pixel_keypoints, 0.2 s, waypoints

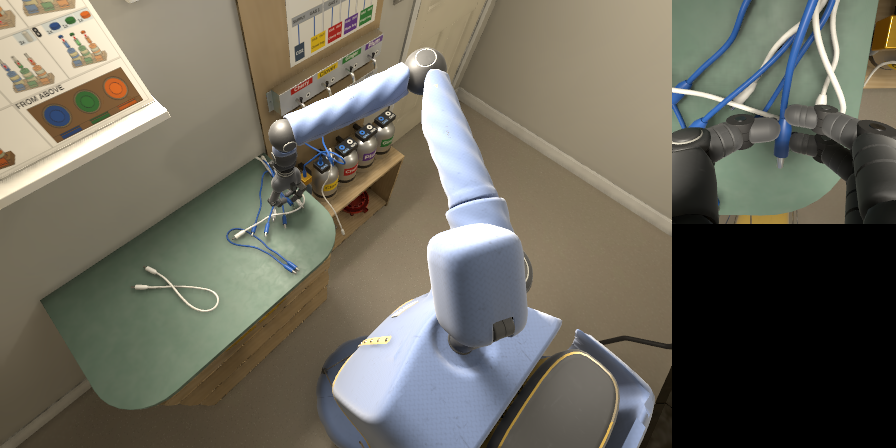R -184 -90 1267, -9 47 88, 76 -53 37, 5, tips 0 -15 158, 15 10 161, -15 15 161. Base. Camera 1950, 5 -48 -88

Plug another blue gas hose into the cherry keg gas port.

R453447514453475515457471512t500512494i500488493m500488494 B500500500
